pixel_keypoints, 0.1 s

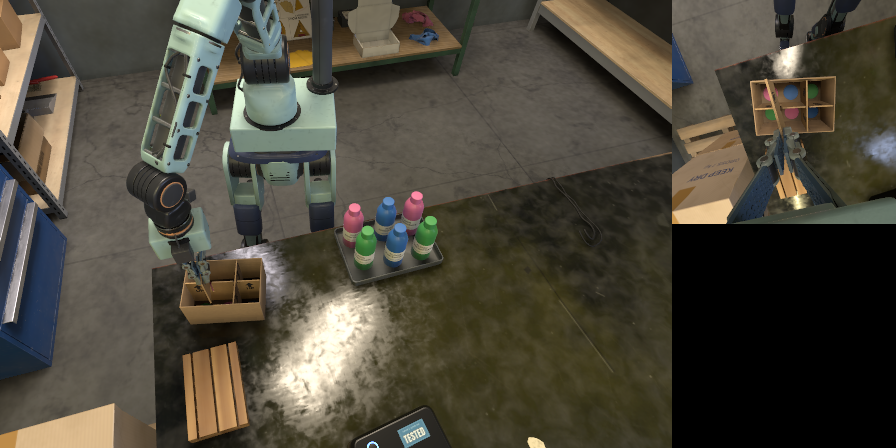R -288 109 863, -2 60 80, 96 -21 18, 2. Base. Camera 1747, 2 -60 -80

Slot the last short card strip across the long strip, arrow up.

R351530508362578508369576507
